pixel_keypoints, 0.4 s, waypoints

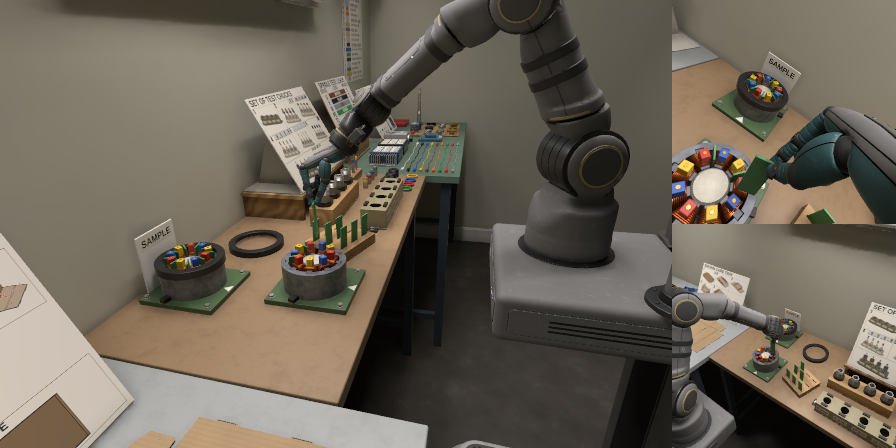R -44 -49 849, -4 99 11, -96 -7 25, 0, tips 12 34 105, 14 45 106, 6 37 53. Base. Camera 1274, -5 -92 -38

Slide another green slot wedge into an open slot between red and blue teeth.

R485403516483490513474488513t502509497i501490497m500500499 B500500500
